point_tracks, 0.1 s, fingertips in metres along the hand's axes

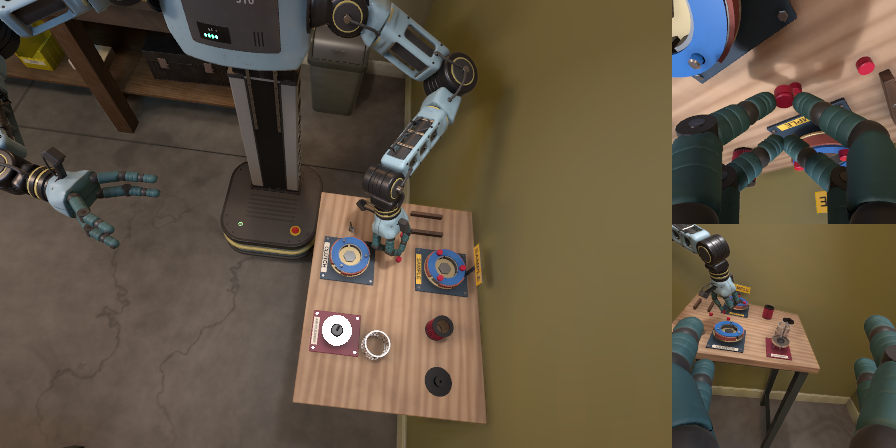R -363 -27 645, 96 29 3, -19 70 -69, 112, tips 19 -66 131, 19 66 131, -19 66 131, -19 -66 131. L 145 57 913, 21 64 74, 65 -66 38, 11, tips 19 14 131, 19 -13 131, -19 -7 130, -19 6 131. Base. Camera 906, 9 -43 -90
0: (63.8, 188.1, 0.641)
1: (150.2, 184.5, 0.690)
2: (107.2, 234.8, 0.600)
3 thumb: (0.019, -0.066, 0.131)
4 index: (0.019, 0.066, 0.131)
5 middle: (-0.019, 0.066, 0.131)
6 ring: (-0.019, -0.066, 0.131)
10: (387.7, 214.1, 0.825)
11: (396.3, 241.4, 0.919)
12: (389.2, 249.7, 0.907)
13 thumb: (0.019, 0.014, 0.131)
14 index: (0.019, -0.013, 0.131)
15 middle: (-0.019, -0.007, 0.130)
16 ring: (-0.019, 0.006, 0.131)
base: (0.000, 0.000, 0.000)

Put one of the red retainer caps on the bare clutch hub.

0: (63.7, 188.2, 0.641)
1: (150.0, 184.6, 0.690)
2: (107.0, 234.9, 0.599)
10: (377.3, 215.5, 0.805)
11: (384.0, 247.6, 0.894)
12: (377.9, 252.0, 0.887)
13 thumb: (0.019, 0.010, 0.130)
14 index: (0.019, -0.007, 0.129)
15 middle: (-0.019, -0.003, 0.129)
16 ring: (-0.019, 0.003, 0.129)
